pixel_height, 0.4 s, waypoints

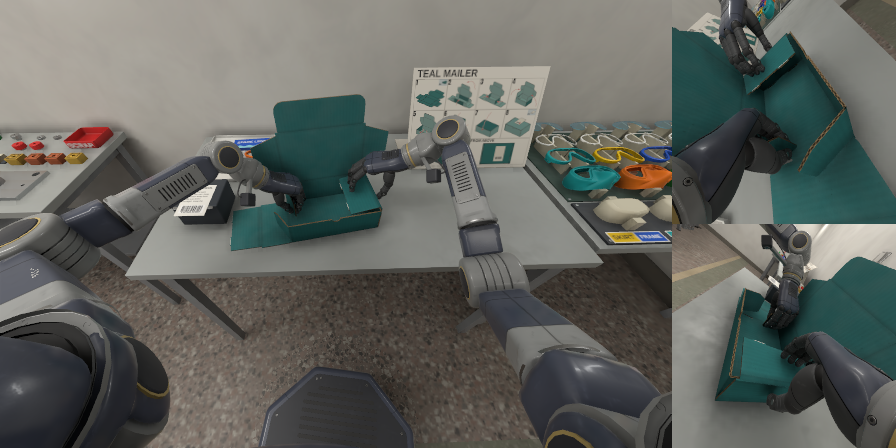R 82 443 482, -27 96 6, -95 -27 14, 60, tips 15 9 124, 21 84 125, 4 84 125, -12 85 122, -28 87 109. L -124 497 462, 2 100 7, -94 4 -34, 0, tips 14 -43 123, 20 -56 126, 5 -54 125, -12 -52 121, -21 -50 109. Base. Head 7 51. Camera 519, 0 77 64, 100 0 0

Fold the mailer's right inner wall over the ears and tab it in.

R362190066502477491499t500500500i500499500m500501501r500500500l500500500 L291215000491498501500t506467481i500521491m500511495r501504499l495502500 B500500500
